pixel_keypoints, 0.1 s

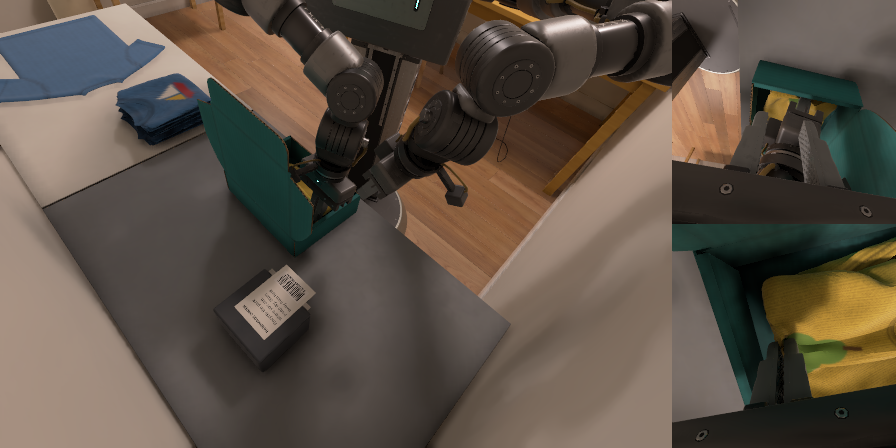R -43 -23 721, -25 62 74, -68 -66 32, 3. L 65 -66 595, -38 23 90, -73 53 -44, 32. Base. Camera 625, 10 -56 -82

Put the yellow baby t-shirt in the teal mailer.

R489418507481485506476477504 L575401500 B500500500
